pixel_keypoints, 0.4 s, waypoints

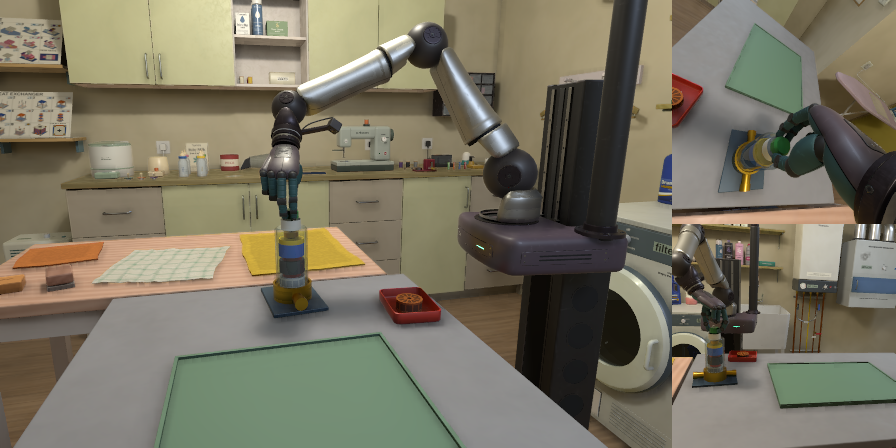R -92 -26 883, 1 97 23, -5 23 -97, 24, tips 15 26 124, 24 64 125, 6 66 125, -10 40 61, -21 40 55. Base. Camera 1187, 0 -97 -22

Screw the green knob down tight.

R452391502461479486447481517t502520494i498489497m500491497r500500497l500501497 B500500500
